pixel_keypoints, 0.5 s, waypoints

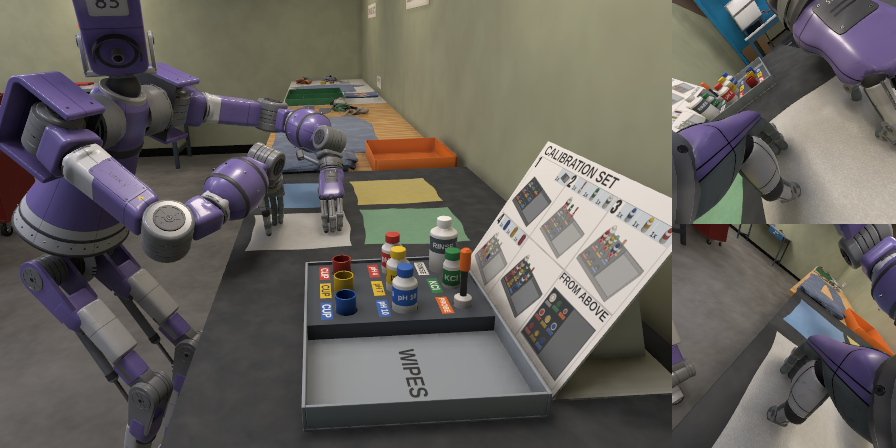R -172 4 1308, 3 93 35, -5 -35 93, 52, tips 15 13 125, 21 80 125, 4 80 125, -12 81 122. L -21 -3 1314, 3 93 35, -5 -35 93, 52, tips 15 -13 124, 21 -81 125, 4 -80 125, -13 -81 122. Base. Camera 480, -3 -93 -36

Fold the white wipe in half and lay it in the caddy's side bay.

R429436501432508508434497494t500505500i500494500m500494500r500493500 L489432501490493494491503509t500494500i500507500m500505500r500507500 B500500500
